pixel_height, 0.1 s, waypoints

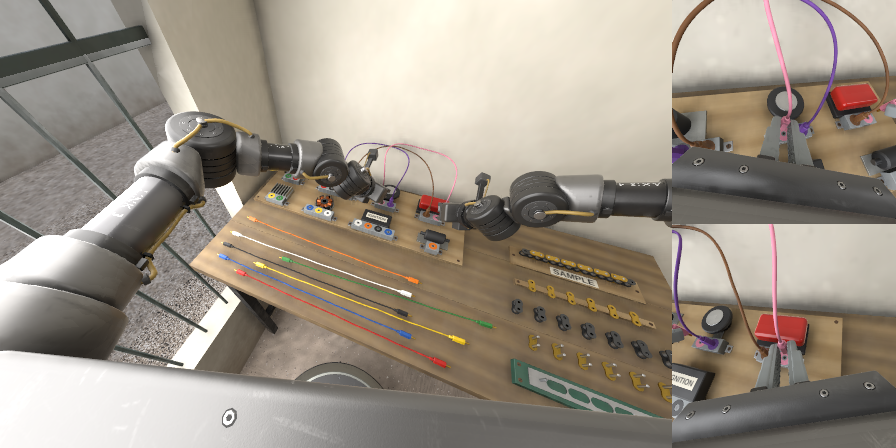R 328 494 457, 1 67 74, 100 0 -1, 11. L 142 496 533, 52 67 53, 71 0 -70, 11. Base. Camera 577, 0 78 63, 100 0 0

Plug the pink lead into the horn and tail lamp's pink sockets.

R442209077500500500489 L380192076500500500489
